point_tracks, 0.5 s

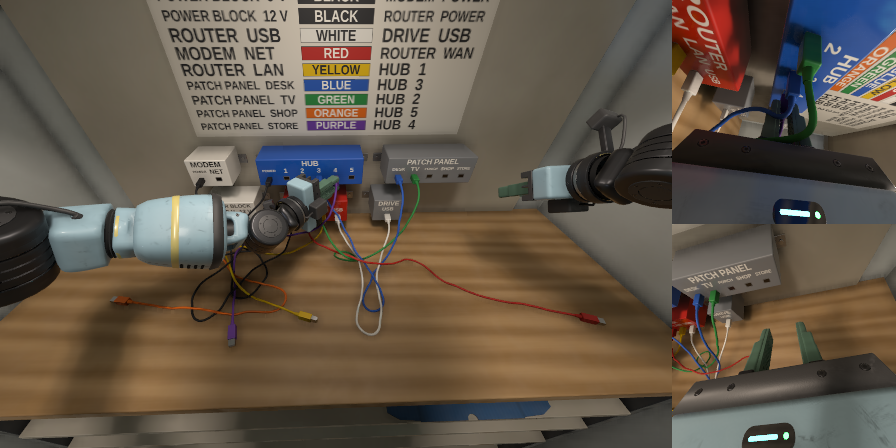R 350 -63 468, -8 -1 100, 100 -5 8, 34. L -7 -94 570, 60 -53 60, -2 -77 -64, 12. Base. Head 0 40. Camera 476, 0 -77 -64
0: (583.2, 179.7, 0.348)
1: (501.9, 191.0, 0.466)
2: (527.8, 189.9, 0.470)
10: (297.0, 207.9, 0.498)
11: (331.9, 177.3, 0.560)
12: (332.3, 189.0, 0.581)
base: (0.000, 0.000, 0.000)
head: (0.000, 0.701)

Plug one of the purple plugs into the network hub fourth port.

0: (583.1, 179.8, 0.349)
1: (502.0, 191.1, 0.467)
2: (527.8, 190.0, 0.471)
10: (298.3, 209.5, 0.504)
11: (333.3, 181.5, 0.570)
12: (333.5, 188.8, 0.583)
